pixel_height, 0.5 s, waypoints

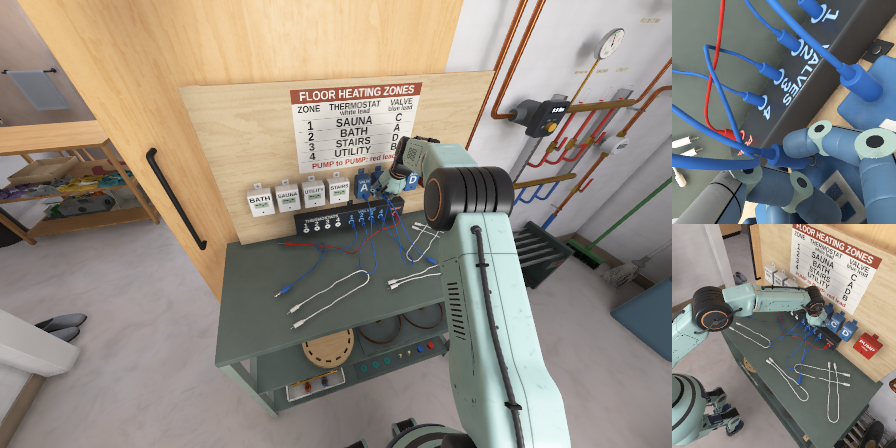R 185 507 729, -13 92 38, -30 -40 87, 19, tips 0 28 100, 13 1 132, -13 0 133. Base. Camera 685, 0 66 75, 100 0 0

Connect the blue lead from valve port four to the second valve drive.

R381195177500500500485i490501496m509502496 B500500500
